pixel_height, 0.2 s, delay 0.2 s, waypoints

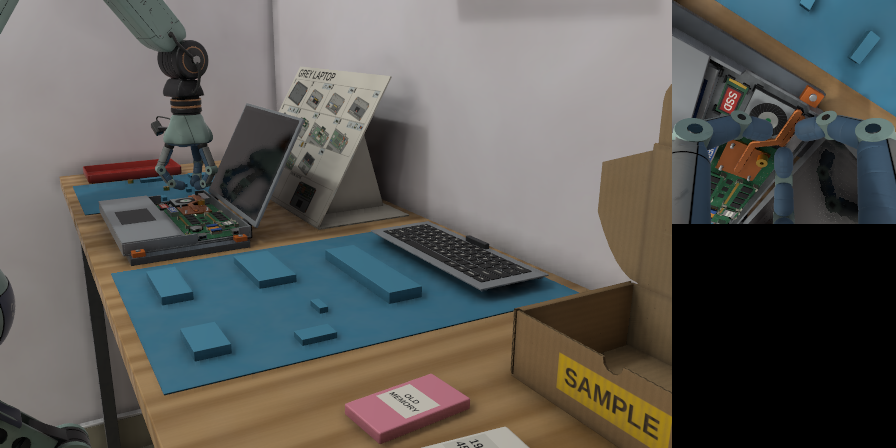R -295 301 1300, -1 100 -1, 90 1 43, 24, tips 0 -20 133, 17 10 133, -17 10 132. Base. Camera 345, 0 28 96, 100 2 0

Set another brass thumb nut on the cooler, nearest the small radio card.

R184181047500500499501t500500500i501501500m500500500 B500500499
